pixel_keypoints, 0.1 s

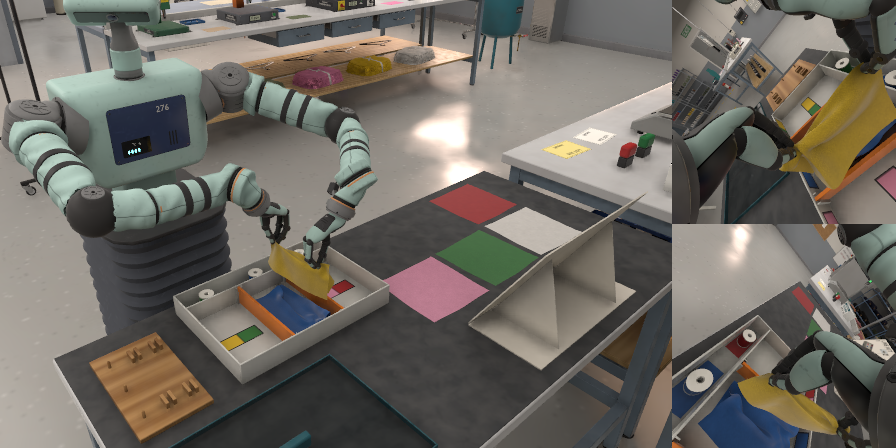R -141 33 1336, 1 87 50, 77 -32 55, 0, tips 13 31 105, 16 41 105, 4 39 104. L -39 83 1245, 0 87 50, 77 -33 56, 0, tips 13 -36 103, 16 -47 104, 4 -46 104. Base. Camera 856, 0 -87 -50

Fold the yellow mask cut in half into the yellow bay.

R438452501437522501444517501t502520492i500487494m500496498 L481483501486552501479557501t502487495i500510496m500503499 B500474500
